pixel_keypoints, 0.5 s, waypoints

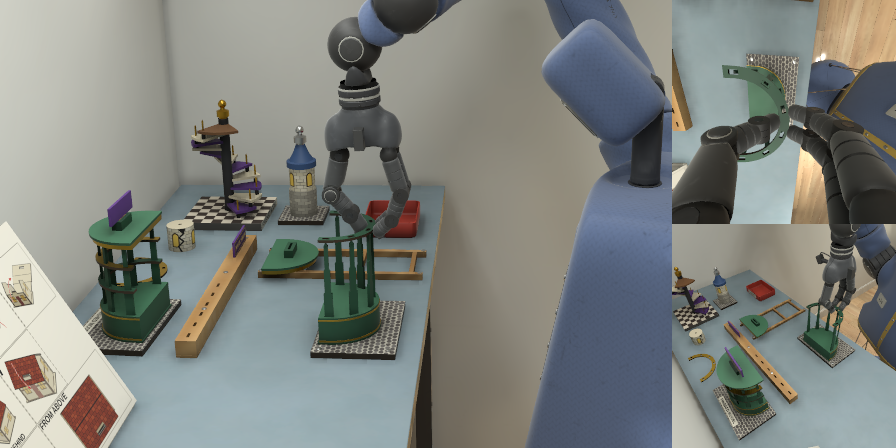R 51 -4 1660, 9 94 32, 98 -4 -17, 8, tips 0 -16 176, 15 14 178, -15 14 178. Base. Camera 1543, -4 -94 -34

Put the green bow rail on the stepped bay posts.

R526389502527505502540504503t500510496i500492497m500492497 B500500500
